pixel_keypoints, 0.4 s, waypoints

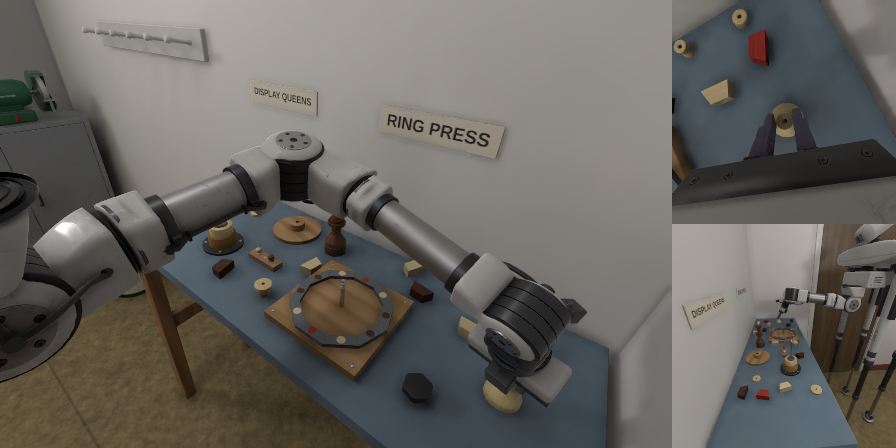R 271 237 495, 34 62 71, 61 43 -66, 24. Base. Camera 498, 5 -85 -52

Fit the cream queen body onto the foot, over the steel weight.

R666652494657690479669704511 B500500500
